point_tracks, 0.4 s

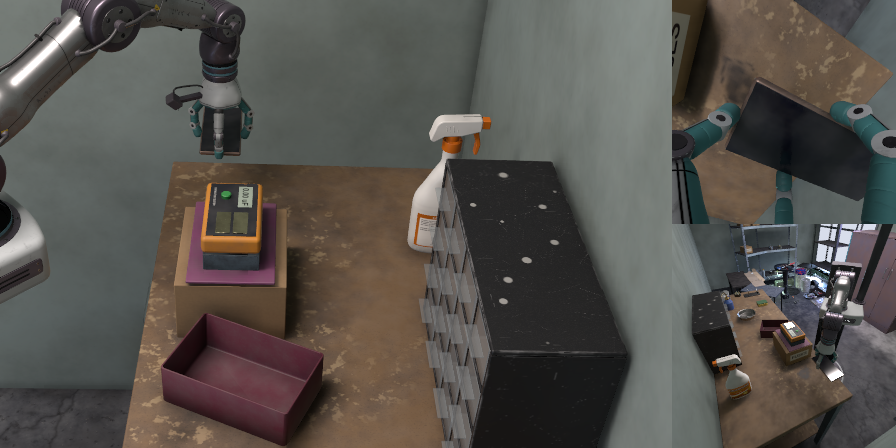R -204 -151 1670, -6 80 60, -3 -60 80, 77, tips 0 -44 123, 40 23 123, -39 23 123. Camera 1056, 6 -79 -61
0: (219.1, 77.4, 1.598)
1: (218.0, 152.8, 1.631)
2: (221.6, 123.5, 1.709)
3: (0.000, -0.044, 0.123)
4: (0.040, 0.023, 0.123)
5: (-0.039, 0.023, 0.123)

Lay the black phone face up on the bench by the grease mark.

0: (219.8, 124.3, 1.655)
1: (219.4, 193.7, 1.695)
2: (222.3, 168.0, 1.761)
3: (0.000, -0.029, 0.121)
4: (0.013, 0.012, 0.118)
5: (-0.013, 0.010, 0.117)
